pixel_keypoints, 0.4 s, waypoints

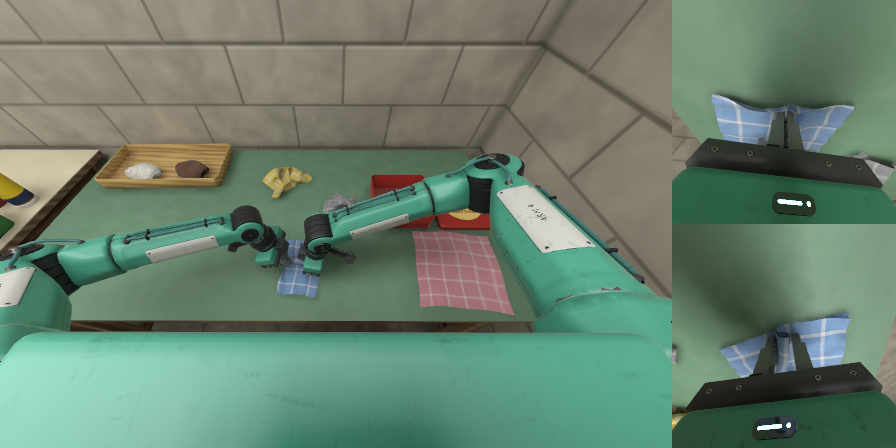R -73 135 696, -17 55 82, -13 81 -57, 24. L -154 119 707, 30 57 77, 7 -81 58, 3. Base. Head 0 54. Camera 661, 0 -58 -81

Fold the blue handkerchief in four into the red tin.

R479536506477555501475569511 L430527504451553499450558507 B500500500
